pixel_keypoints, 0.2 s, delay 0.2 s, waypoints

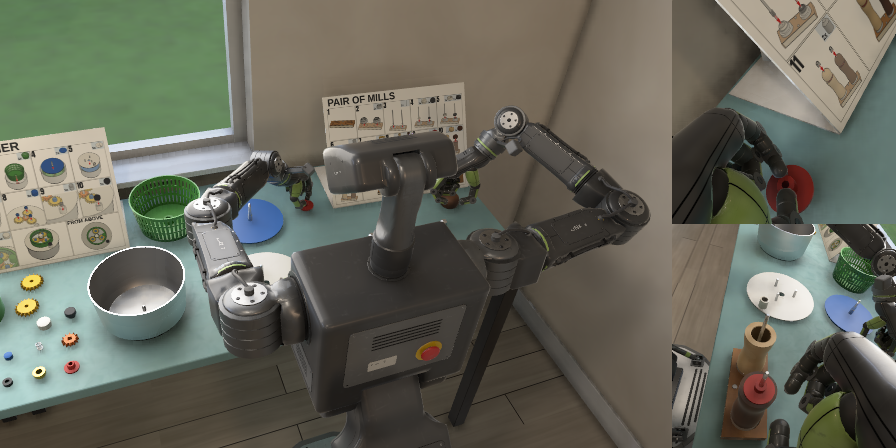R 265 -42 1349, -6 90 42, -100 -4 -4, 13, tips 17 27 106, 17 67 108, 6 44 74, -10 40 66, -21 40 59. L -83 -56 1617, 20 78 59, -33 62 -71, 3, tips 17 -33 106, 19 -59 108, 7 -44 65, -10 -41 58, -21 -41 53. Base. Camera 1079, 6 -74 -67

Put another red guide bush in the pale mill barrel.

R622396500621472500610471500t500500500i500499500m500500499r500500499l499500499 L472414449482475452484469449t501496499i501505498m500499500r500500500l500500499 B500501500
